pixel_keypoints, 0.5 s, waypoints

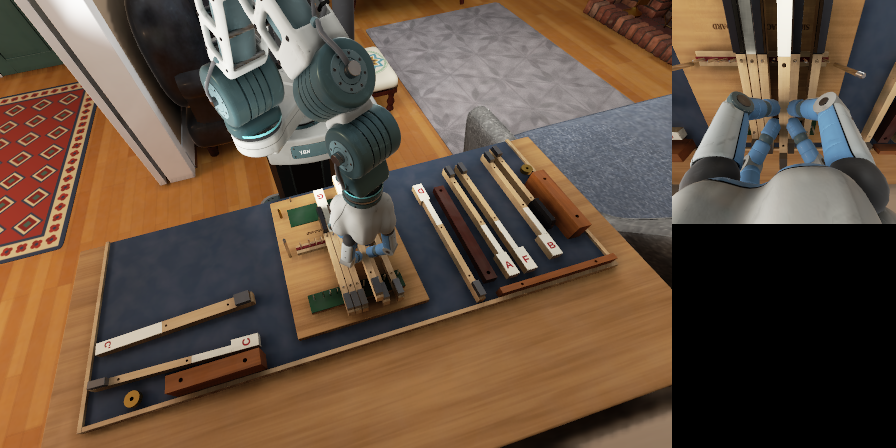R 50 44 608, 7 56 83, 87 37 -32, 17, tips 0 -19 156, 18 0 156, 0 17 156, -19 0 156. Base. Camera 621, -6 -56 -83

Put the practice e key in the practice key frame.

R525484519519534512530540520t500517491i475497484m502474484r525497485
